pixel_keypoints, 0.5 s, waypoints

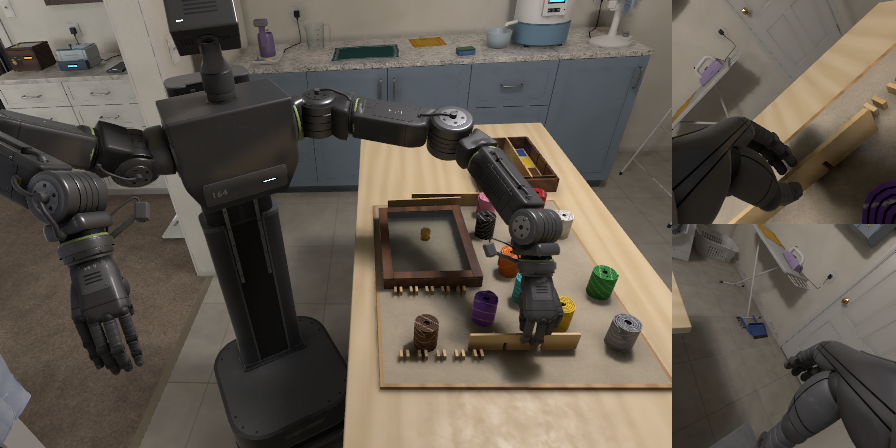R -282 152 597, 7 81 59, 43 51 -75, 81, tips 13 -10 103, 18 89 104, 3 90 105, -11 90 102, -24 88 86. L 357 205 816, 6 81 59, 5 -59 81, 15, tips 12 -25 105, 20 -53 106, 5 -53 106, -8 -34 55, -18 -33 50. Base. Camera 723, -7 -81 -59

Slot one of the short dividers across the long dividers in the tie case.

R262566500293627500299703500 L698600511684661503687673518t500491500i499511500m500509500r500500500l500500500 B500500500
